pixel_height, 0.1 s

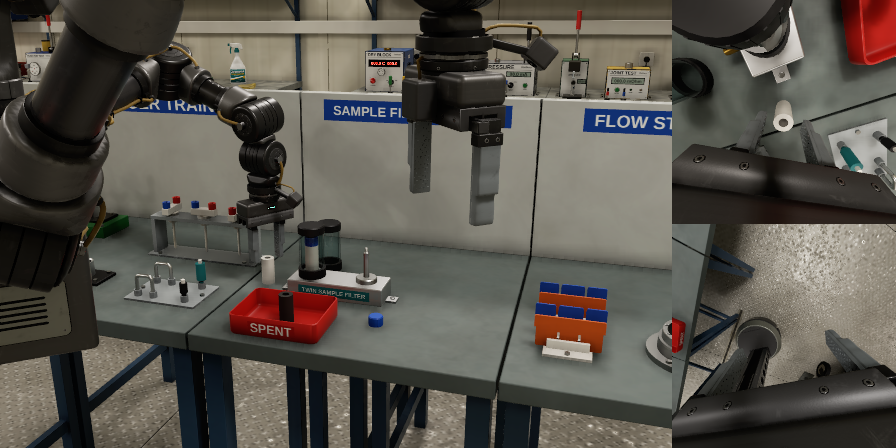R 107 191 677, 0 100 0, 36 0 -93, 110. L -153 525 1426, 0 100 0, -79 0 -61, 48. Base. Camera 591, 0 31 95, 100 2 0

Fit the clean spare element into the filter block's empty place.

R448194399 L267260049 B500500500
